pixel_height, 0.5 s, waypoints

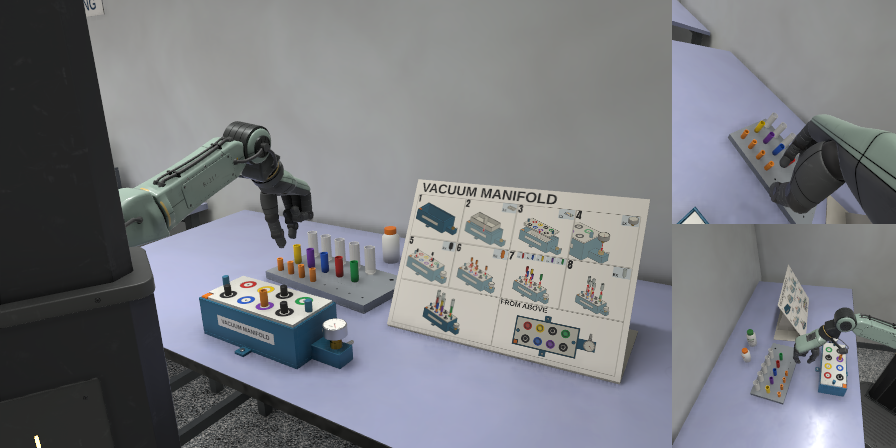R -130 387 1149, 3 100 5, 42 -6 90, 14, tips 19 33 149, 20 80 150, 8 52 89, -13 49 80. Base. Camera 545, -2 31 95, 100 6 0

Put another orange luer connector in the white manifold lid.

R297240114501506500499t500500500i500499500m500500500r500500500 B500500500
